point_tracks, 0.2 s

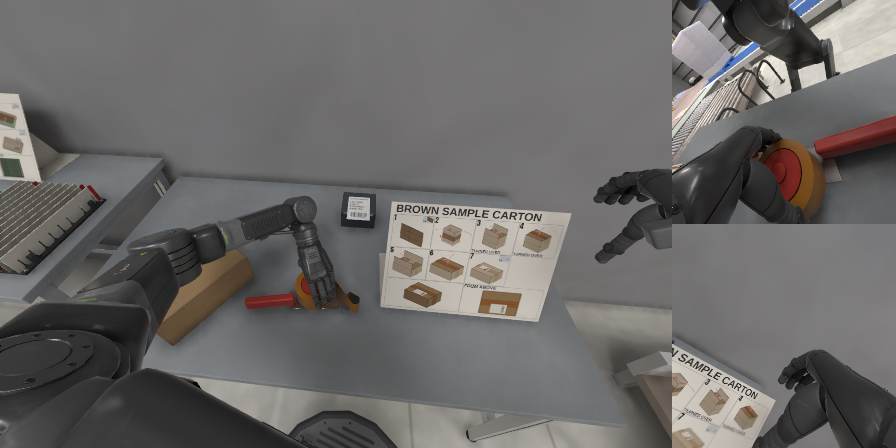R 439 -18 428, 10 25 96, 18 -96 23, 86, tips 29 -28 116, 21 72 126, 4 72 125, -13 73 122, -27 75 110. L -67 173 739, -1 69 72, -41 -66 63, 96, tips 16 14 122, 21 -106 124, 4 -106 126, -13 -104 122, -27 -100 105. Base. Head 22 46. Camera 700, 0 -69 -72
0: (696.7, 182.6, 0.312)
1: (608.4, 243.7, 0.416)
2: (605.1, 181.7, 0.440)
3: (0.029, -0.028, 0.116)
4: (0.021, 0.072, 0.126)
5: (0.004, 0.072, 0.125)
6: (-0.013, 0.073, 0.122)
7: (-0.027, 0.075, 0.110)
10: (308.4, 259.5, 0.653)
11: (304.1, 269.0, 0.776)
12: (318.7, 302.7, 0.703)
13: (0.016, 0.014, 0.122)
14: (0.021, -0.106, 0.124)
15: (0.004, -0.106, 0.126)
16: (-0.013, -0.104, 0.122)
17: (-0.027, -0.100, 0.105)
base: (0.000, 0.000, 0.000)
head: (0.385, 0.803)

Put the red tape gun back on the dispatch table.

0: (696.5, 182.3, 0.312)
1: (608.2, 243.4, 0.416)
2: (604.9, 181.7, 0.440)
3: (0.029, -0.029, 0.115)
4: (0.021, 0.072, 0.125)
10: (308.3, 260.0, 0.654)
11: (304.0, 269.5, 0.777)
12: (318.4, 303.1, 0.704)
13: (0.016, 0.014, 0.123)
14: (0.020, -0.108, 0.123)
15: (0.004, -0.108, 0.125)
16: (-0.013, -0.106, 0.122)
17: (-0.027, -0.102, 0.104)
